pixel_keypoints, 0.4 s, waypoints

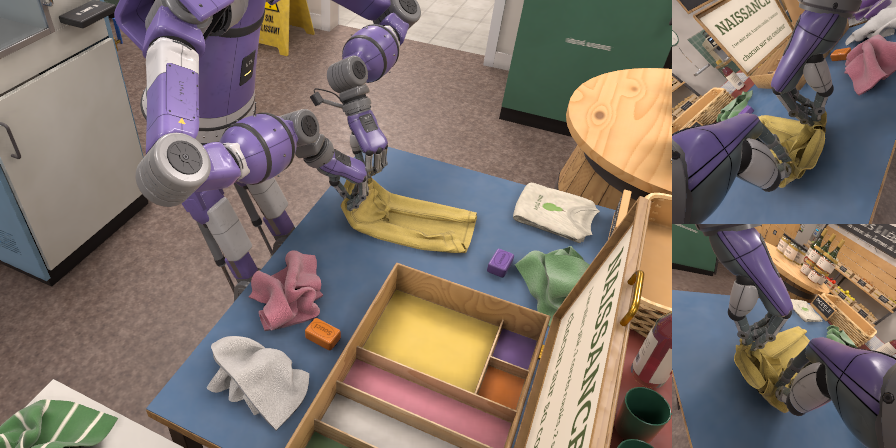R 23 -55 1304, -2 73 69, 100 -5 8, 0, tips 18 49 120, 22 59 126, 4 53 124, -12 51 122. L 63 -117 1374, -4 76 65, -55 -56 62, 0, tips 16 -50 120, 21 -61 127, 4 -47 121, -12 -50 121. Base. Camera 1699, 0 -75 -66

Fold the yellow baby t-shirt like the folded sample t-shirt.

R530383475520450478529450478t503529481i497473488m501491495r500499500 L548343477538408479543415479t505471482i498531486m500503498r500501501
